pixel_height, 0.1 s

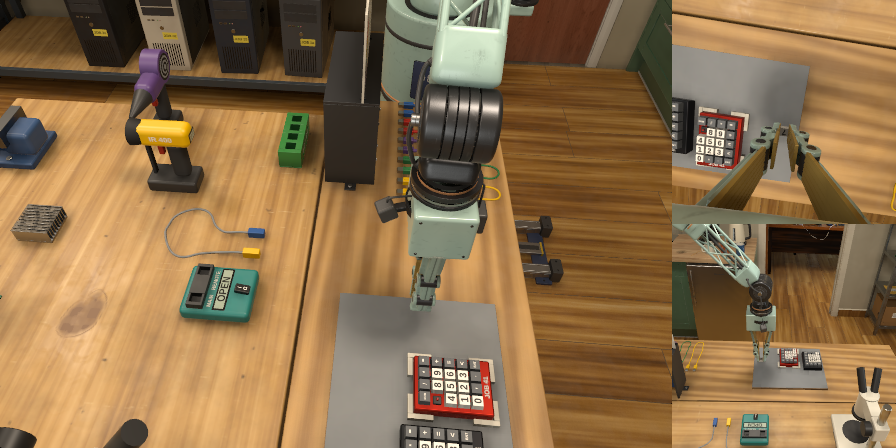R 138 715 488, 0 100 -1, 8 1 100, 15. Base. Camera 790, 0 75 67, 100 0 0

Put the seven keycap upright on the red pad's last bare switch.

R423299083501463500497 B500500500
